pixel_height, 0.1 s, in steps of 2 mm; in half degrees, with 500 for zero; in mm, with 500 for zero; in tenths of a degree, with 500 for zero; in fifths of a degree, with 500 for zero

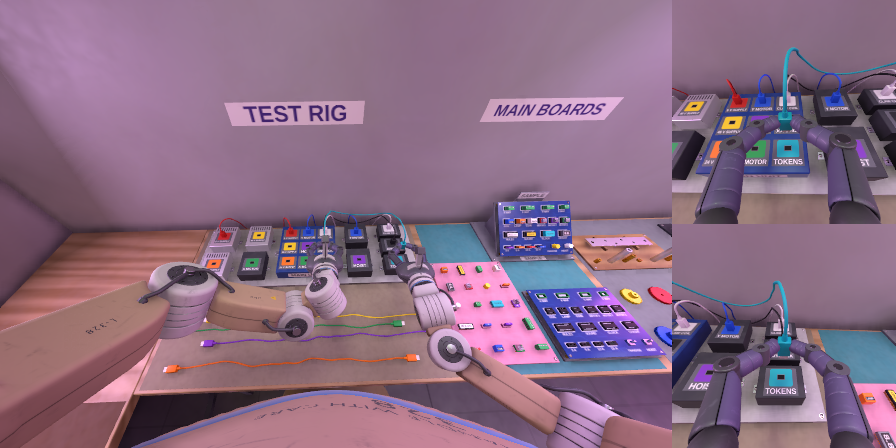R 202 546 397, 0 33 94, 100 -2 0, 9, tips 0 -12 145, 0 13 146. L -37 543 400, -7 46 89, 100 3 6, 9, tips 0 15 146, 0 -11 146. Base. Head 0 48. Camera 1490, 0 75 67, 100 0 0

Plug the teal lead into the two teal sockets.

R402246470501499500491t500520490i500468481 L323245472501499499491t500476488i500535478 B500500500
